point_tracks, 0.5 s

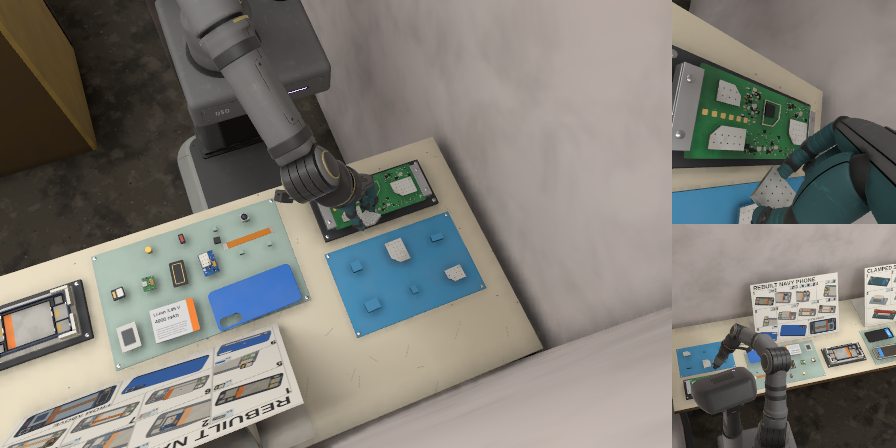R 51 -12 870, 25 69 68, 46 -70 55, 15, tips 12 21 104, 13 61 105, 6 37 54. Base. Camera 879, 4 -38 -93
0: (348.4, 161.6, 0.789)
1: (360.3, 223.5, 0.860)
2: (369.2, 209.1, 0.879)
3: (0.012, 0.021, 0.104)
4: (0.013, 0.061, 0.105)
5: (0.006, 0.037, 0.054)
base: (0.000, 0.000, 0.000)

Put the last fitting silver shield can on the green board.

0: (364.3, 141.0, 0.795)
1: (371.7, 192.2, 0.888)
2: (369.2, 183.1, 0.899)
3: (0.013, 0.027, 0.103)
4: (0.013, 0.054, 0.104)
